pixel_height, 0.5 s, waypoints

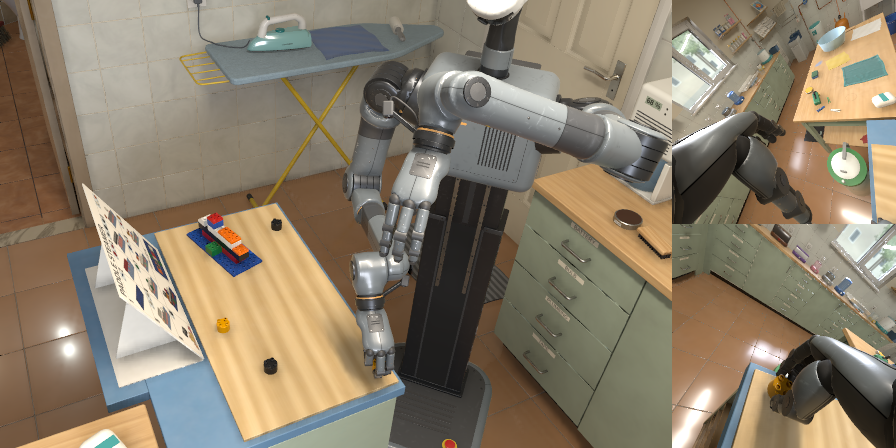R 155 1143 956, 1 100 -1, 19 -1 -98, 23, tips 17 26 123, 25 66 125, 6 64 125, -13 42 58. L 141 654 825, 0 100 0, 35 0 94, 96, tips 17 13 122, 29 -106 123, 6 -107 125, -18 -107 121. Camera 1191, 3 62 79, 100 -5 0

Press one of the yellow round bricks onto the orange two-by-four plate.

R352320116500518500486t504531488i499484495m500484493r500500499 L401228538500499500500
